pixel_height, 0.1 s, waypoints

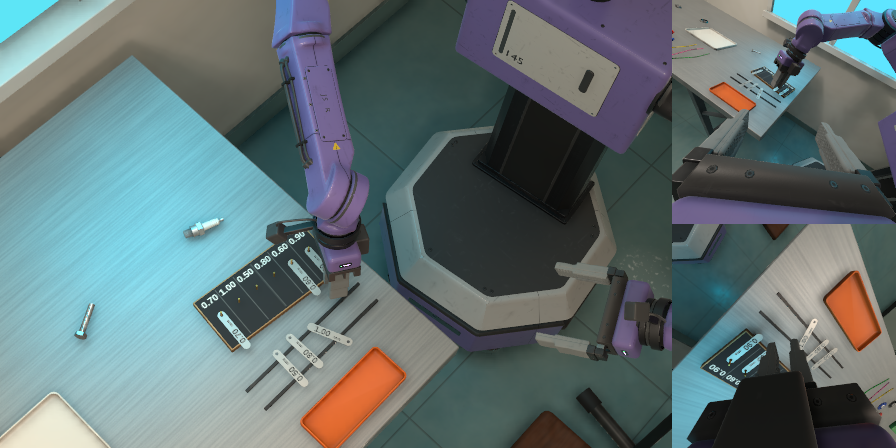R 83 1587 644, 4 97 -24, 25 -24 -94, 19. L 380 1430 554, -84 42 33, 31 -13 94, 94. Camera 1654, 5 90 42, 100 -5 0

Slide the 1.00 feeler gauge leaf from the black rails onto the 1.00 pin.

R332291071512415526501 L555303225
